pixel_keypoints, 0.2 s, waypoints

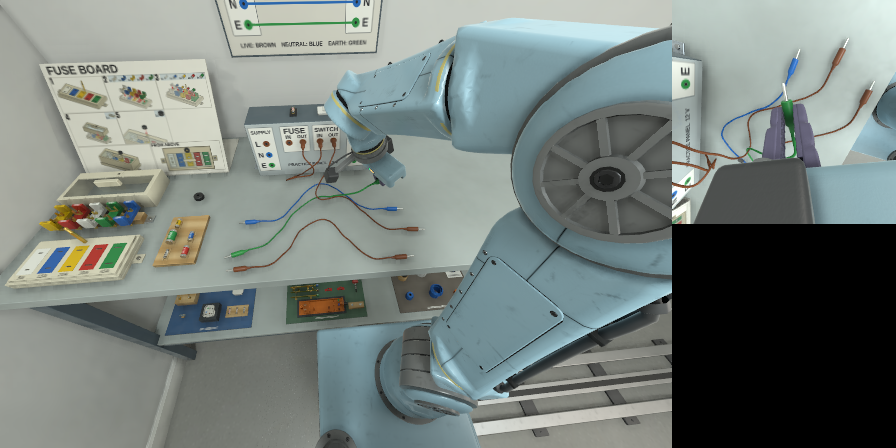R 98 -108 533, 34 40 85, 54 66 -53, 10. Camera 1331, 0 -62 -78

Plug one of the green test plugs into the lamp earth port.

R529366521534414521540419536
